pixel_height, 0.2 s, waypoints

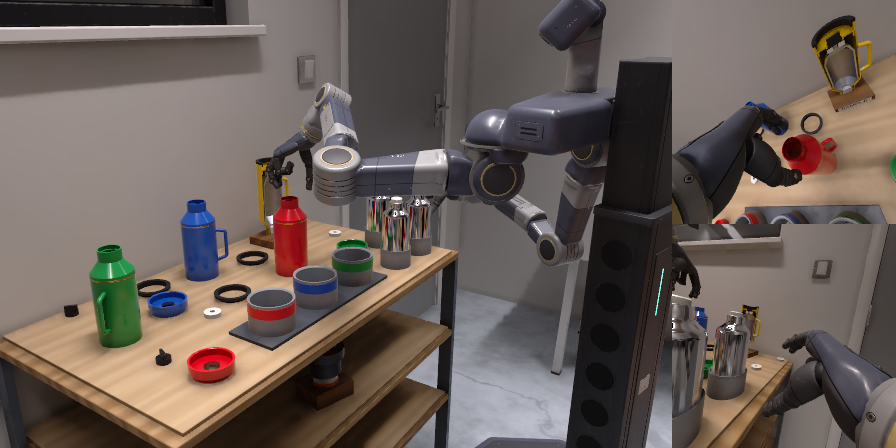R 230 510 1745, -79 57 -21, -60 -68 41, 94, tips 15 -8 124, 24 101 125, 6 102 125, -10 40 66, -21 39 59. L -111 372 1463, 0 100 0, 94 0 -35, 68, tips 15 -6 125, 24 -88 125, 6 -88 125, -10 -40 66, -22 -39 60. Base. Camera 615, 0 31 95, 100 1 0

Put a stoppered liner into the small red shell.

R423211087471482492499t500501500i500500500m500499500r500500500l500500501 L292183243500500500500t500500500i500500500m500500500r500500500l501500500
